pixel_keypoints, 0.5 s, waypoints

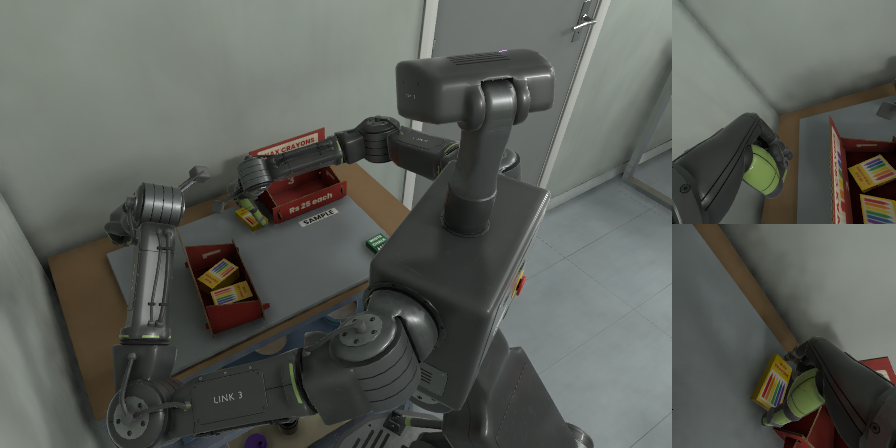R -220 -30 1319, 19 61 77, -66 -50 55, 61, tips 15 -6 124, 15 96 127, 6 43 74, -10 40 66, -21 39 60. L -352 33 969, -4 61 79, 81 48 -33, 0, tips 21 -44 80, 17 -47 124, 6 -44 74, -10 -40 66, -22 -38 60. Base. Camera 902, 0 -74 -67

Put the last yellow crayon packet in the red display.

R399439505422496508407476503t500511501i500499500m500500499r500500500l500500500 L296463500317528499310521500t500500500i500499501m500500500r500501501l500500500 B500500500
